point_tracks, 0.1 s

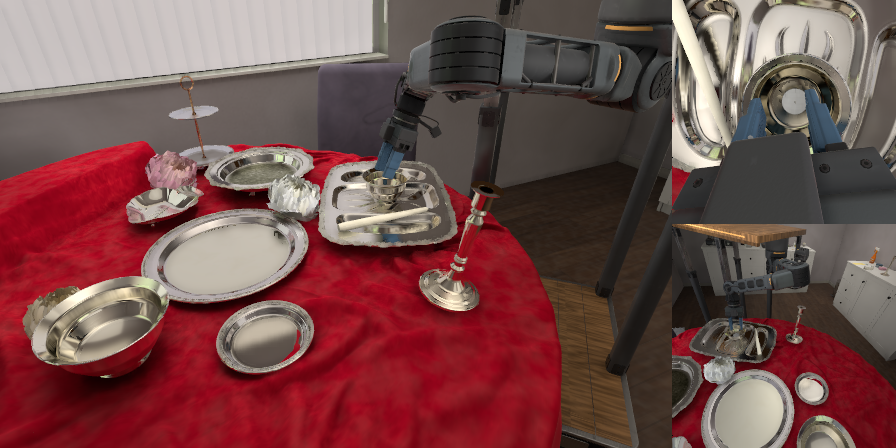R 127 -142 1034, -32 86 40, -27 -48 83, 45. Camera 535, -5 -86 -51
0: (401.6, 124.6, 0.986)
1: (388.6, 173.5, 1.007)
2: (379.4, 164.2, 1.061)

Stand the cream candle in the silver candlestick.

0: (394.4, 123.0, 0.937)
1: (385.0, 175.2, 0.962)
2: (375.0, 165.4, 1.016)
